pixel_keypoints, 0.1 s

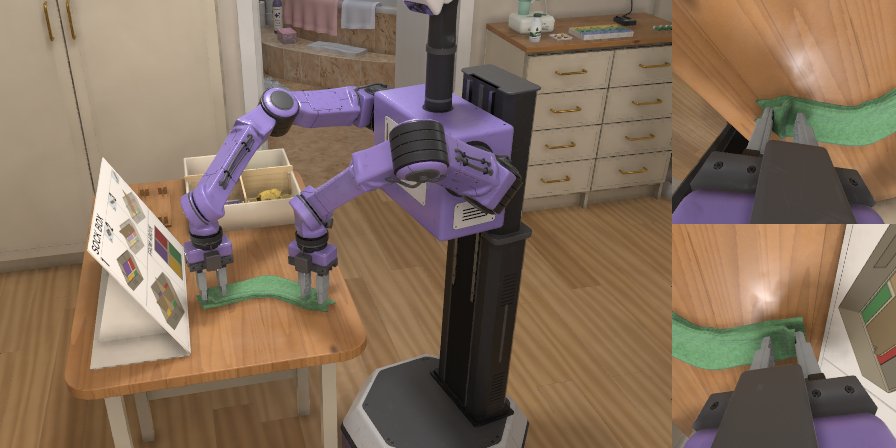R -270 146 1585, 2 88 48, -92 20 -34, 32. L -47 151 1570, 2 88 48, -86 -23 46, 32. Base. Camera 917, -1 -88 -48

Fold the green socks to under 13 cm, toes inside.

R365530497384595498357605496 L481534496470599498495611495 B500500500
